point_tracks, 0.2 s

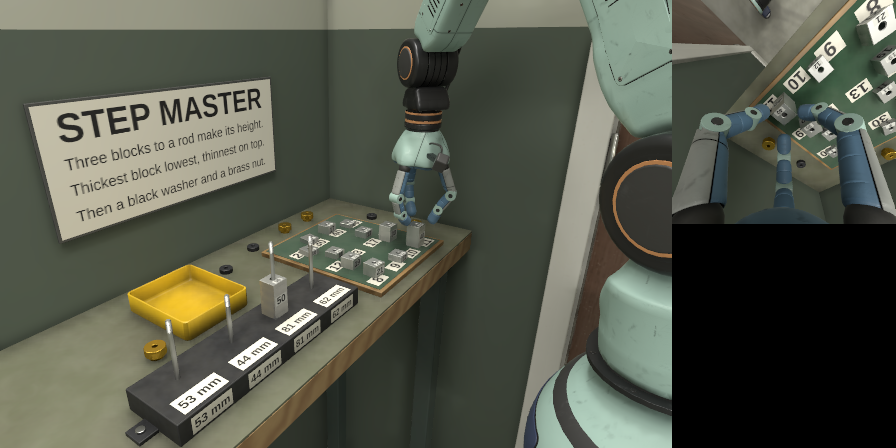R 142 -18 816, 0 93 38, -94 -13 33, 38, tips 0 -27 147, 23 13 146, -24 14 147. Base. Camera 354, -1 -92 -38
0: (420.3, 145.4, 0.771)
1: (432.3, 214.9, 0.806)
2: (399.5, 210.9, 0.825)
3: (0.000, -0.027, 0.147)
4: (0.023, 0.013, 0.146)
5: (-0.024, 0.014, 0.147)
base: (0.000, 0.000, 0.000)

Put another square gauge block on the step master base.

0: (419.5, 155.7, 0.777)
1: (431.6, 224.2, 0.813)
2: (399.0, 219.9, 0.832)
